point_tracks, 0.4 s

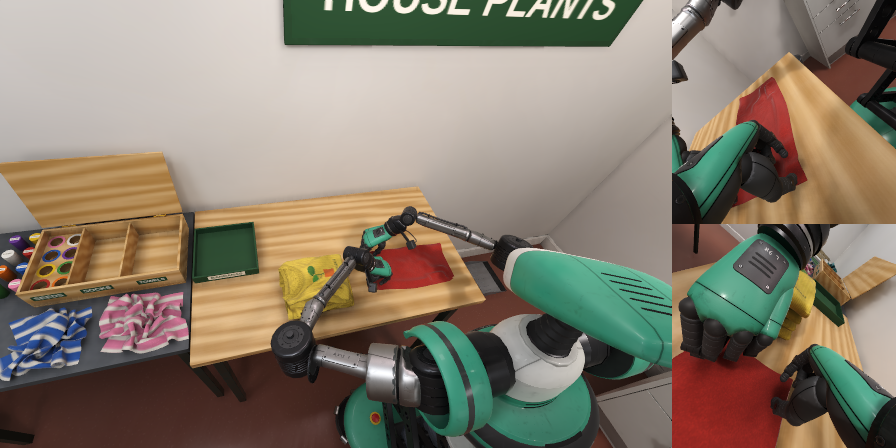R 127 115 1161, -11 63 77, -98 8 -20, 14, tips 15 26 124, 15 67 125, 6 44 74, -10 40 66, -22 39 60. L 143 211 1087, -11 63 77, -95 17 -28, 14, tips 15 -26 124, 15 -68 126, 6 -44 74, -9 -40 66, -21 -39 60. Base. Camera 971, 10 -64 -76
0: (375.1, 234.4, 1.069)
1: (372.9, 252.9, 1.165)
2: (364.3, 253.9, 1.158)
3: (0.015, 0.026, 0.124)
4: (0.015, 0.067, 0.125)
5: (0.006, 0.044, 0.074)
6: (-0.010, 0.040, 0.066)
7: (-0.022, 0.039, 0.060)
10: (383.2, 264.9, 0.995)
11: (370.9, 283.8, 1.082)
12: (379.8, 281.7, 1.091)
13: (0.015, -0.026, 0.124)
14: (0.015, -0.068, 0.126)
15: (0.006, -0.044, 0.074)
16: (-0.009, -0.040, 0.066)
17: (-0.021, -0.039, 0.060)
base: (0.000, 0.000, 0.000)

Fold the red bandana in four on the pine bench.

0: (374.6, 235.7, 1.074)
1: (372.5, 254.0, 1.170)
2: (363.8, 255.0, 1.164)
5: (0.006, 0.043, 0.074)
10: (382.7, 266.0, 1.000)
11: (370.5, 284.7, 1.088)
12: (379.3, 282.6, 1.097)
14: (0.015, -0.068, 0.125)
15: (0.006, -0.044, 0.073)
17: (-0.021, -0.039, 0.059)
